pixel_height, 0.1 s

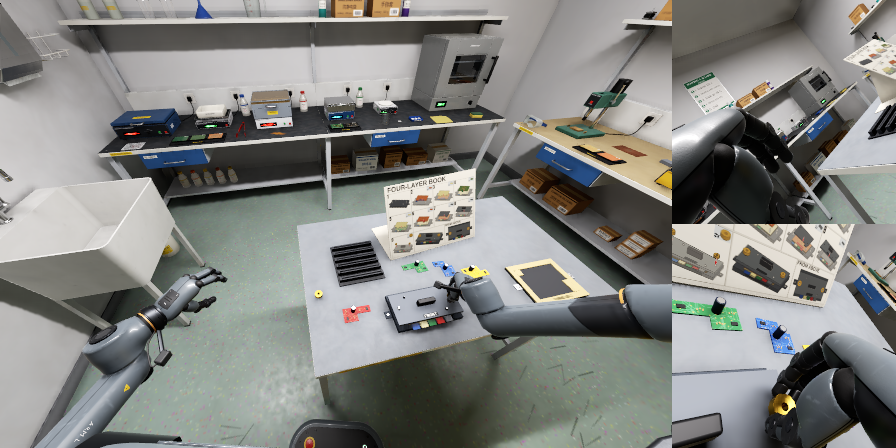R 387 695 367, -1 100 1, 51 0 86, 17, tips 17 30 123, 25 63 124, 6 65 125, -14 42 56. L -342 579 323, 30 77 57, -35 64 -68, 46, tips 17 -15 123, 26 -78 125, 6 -78 125, -13 -40 67. Base. Head 3 45. Camera 751, 0 70 71, 100 0 0

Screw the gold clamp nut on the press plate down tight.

R451294055499556499485t504530488i499486495m500484493r500501500 L215288172500500500501t500500500i500500500m500500500r500499500 B500500500 E499500
